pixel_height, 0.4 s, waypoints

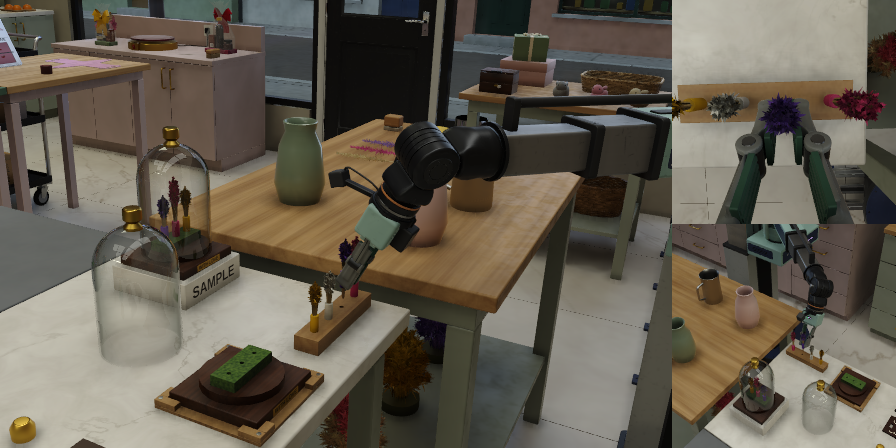R 36 448 977, -41 89 21, 45 0 89, 11. Base. Camera 490, 1 35 94, 100 -3 0

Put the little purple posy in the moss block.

R364236127500500500495 B500500500
